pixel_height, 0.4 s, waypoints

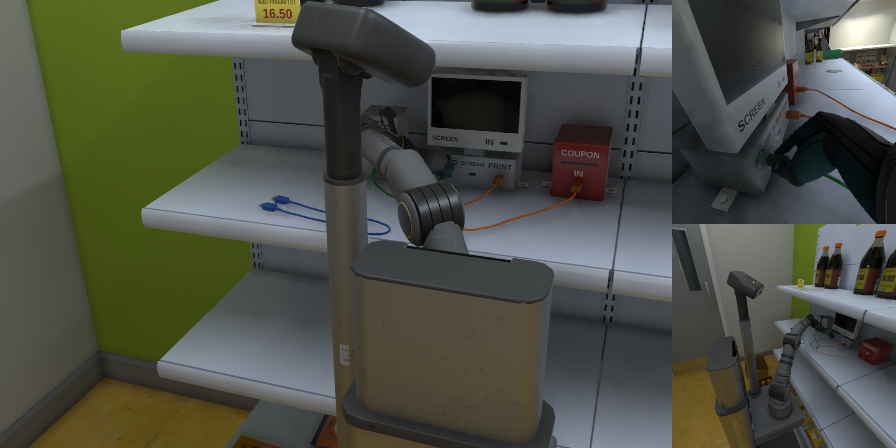R 195 554 1440, 36 64 68, 88 1 -48, 0, tips 9 30 103, 13 49 106, 6 38 53. Base. Camera 593, -2 42 91, 100 4 0

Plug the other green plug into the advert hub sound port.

R442172038500494500499t510529485i507467481m500500500 B500500500
